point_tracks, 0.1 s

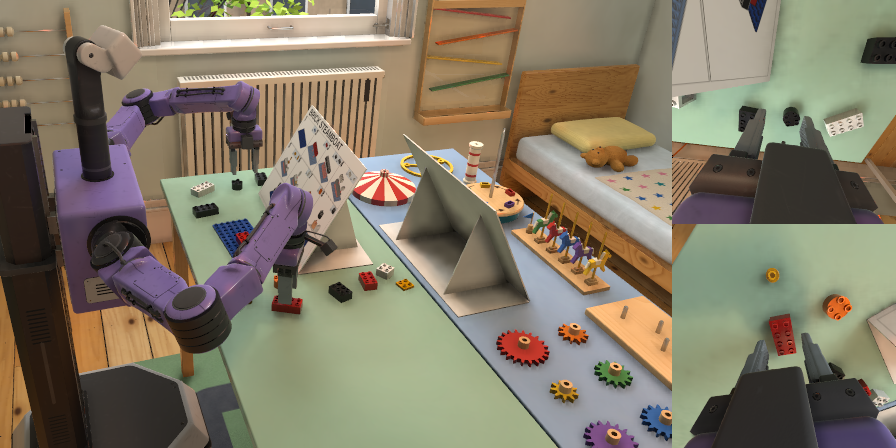R -104 144 1433, -6 87 49, 14 -48 87, 49. L -263 -159 1897, -6 87 49, -94 12 -32, 50. Base. Camera 889, 6 -87 -50
0: (288.4, 242.0, 1.374)
1: (283.6, 298.5, 1.403)
2: (290.0, 280.4, 1.463)
10: (243.0, 128.1, 1.839)
11: (231.2, 168.5, 1.886)
12: (255.4, 166.4, 1.909)
base: (0.000, 0.000, 0.000)

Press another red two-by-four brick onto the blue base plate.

0: (288.3, 242.5, 1.374)
1: (283.6, 299.0, 1.404)
2: (289.9, 280.9, 1.463)
10: (258.5, 124.3, 1.890)
11: (246.3, 163.4, 1.939)
12: (269.8, 161.7, 1.960)
